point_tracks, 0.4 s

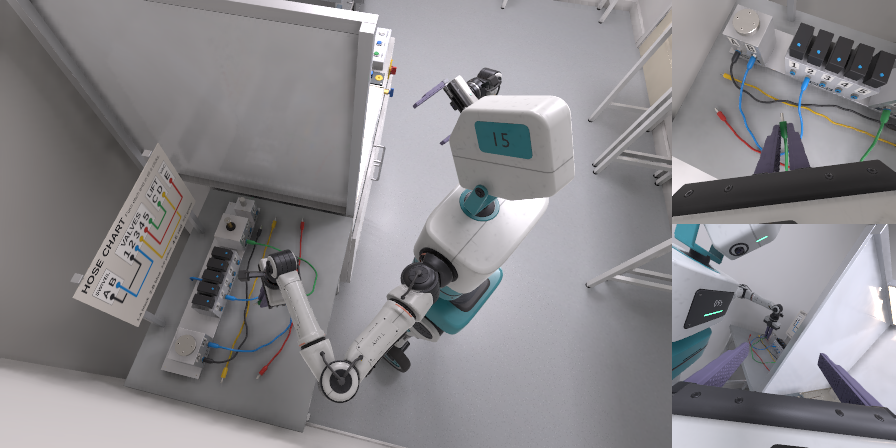R 290 -308 1154, -77 60 -23, -60 -80 -4, 128. L -217 230 1138, -33 51 80, -32 -85 42, 12. Base. Camera 1243, 1 -45 -89
0: (457.7, 101.0, 1.182)
1: (444.7, 141.2, 1.157)
2: (415.9, 102.0, 1.151)
10: (270.3, 284.3, 1.043)
11: (261.5, 294.5, 1.145)
12: (264.0, 304.6, 1.132)
base: (0.000, 0.000, 0.000)

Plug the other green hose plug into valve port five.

10: (264.8, 261.9, 1.097)
11: (257.9, 271.7, 1.202)
12: (257.5, 277.9, 1.193)
